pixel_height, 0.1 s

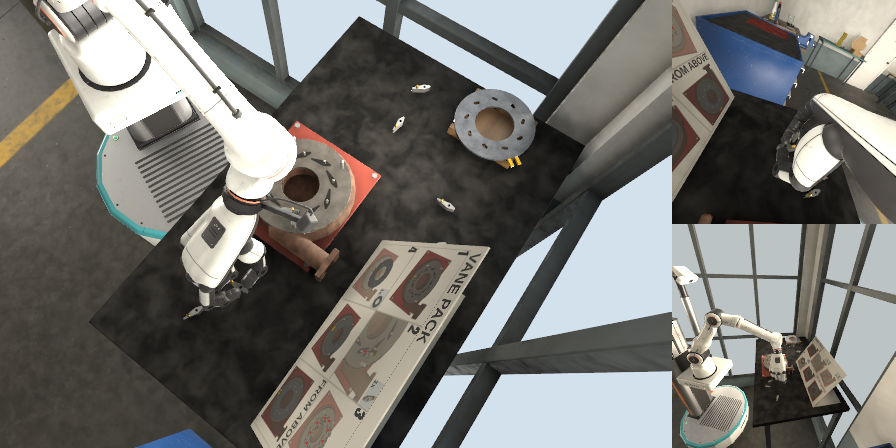R -171 812 149, 9 97 -23, -76 -8 -65, 0, tips 25 51 154, 26 79 157, 9 63 93, -14 60 83, -30 58 75. Base. Camera 881, 0 95 32, 100 0 0

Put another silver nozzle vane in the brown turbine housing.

R240261082502486500501t501504498i501495498m500500499r500501498l500500499 B500500500
